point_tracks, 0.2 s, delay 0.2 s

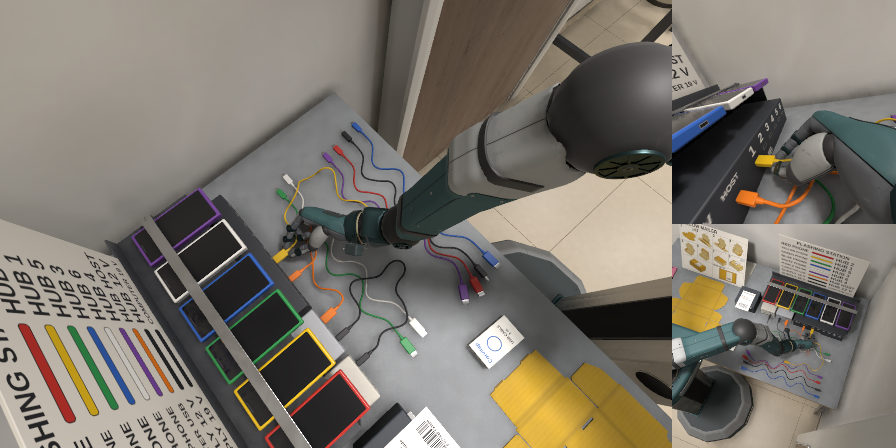R -91 49 708, -65 64 41, -57 -77 29, 0, tips 14 38 124, 16 56 125, 7 44 73. Base. Camera 719, -5 -31 -95
0: (328.0, 208.1, 0.659)
1: (292.2, 251.2, 0.705)
2: (286.9, 243.3, 0.711)
3: (0.014, 0.038, 0.124)
4: (0.016, 0.056, 0.125)
5: (0.007, 0.044, 0.073)
base: (0.000, 0.000, 0.000)

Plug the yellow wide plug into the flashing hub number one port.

0: (329.5, 207.1, 0.659)
1: (294.7, 251.8, 0.704)
2: (287.2, 240.8, 0.712)
3: (0.015, 0.031, 0.124)
4: (0.015, 0.064, 0.126)
5: (0.007, 0.044, 0.075)
